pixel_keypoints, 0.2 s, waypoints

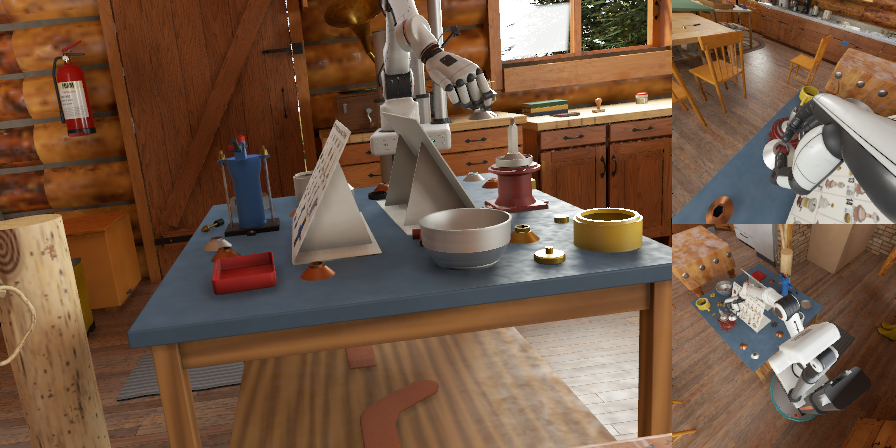R 396 -308 1615, 47 81 34, 32 20 -93, 13, tips 24 41 155, 25 85 157, 9 64 89, -14 61 80, -32 59 72. Base. Camera 1097, -11 -97 -23

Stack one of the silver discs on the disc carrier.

R633257471650318465654318471t501508497i501493497m500500500r500500500l501500500
